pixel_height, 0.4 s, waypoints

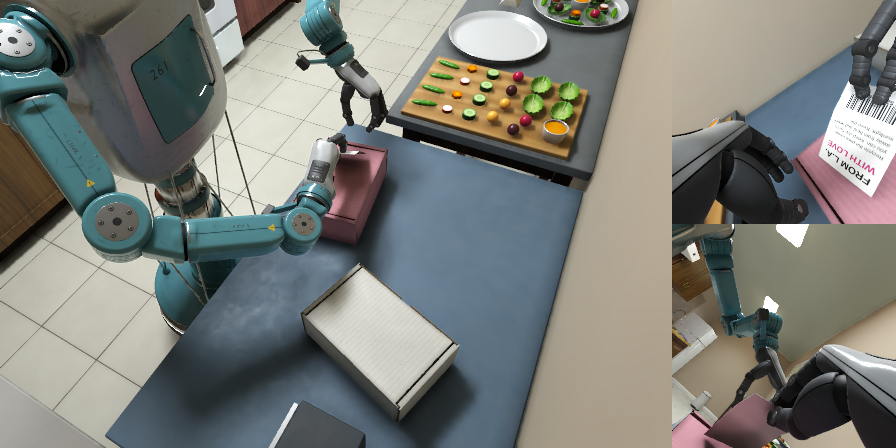R -31 634 691, 30 53 79, 19 -85 49, 0, tips 15 40 124, 22 49 125, 4 54 124. L 21 665 817, -7 98 -16, -91 1 42, 32, tips 15 -24 124, 21 -70 125, 4 -71 125. Base. Camera 790, -4 78 62, 100 5 0

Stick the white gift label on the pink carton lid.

R334167130500500500500t503511496i498494497m500498499 L351138115511499493501t500500500i500500500m501501500 B500500501
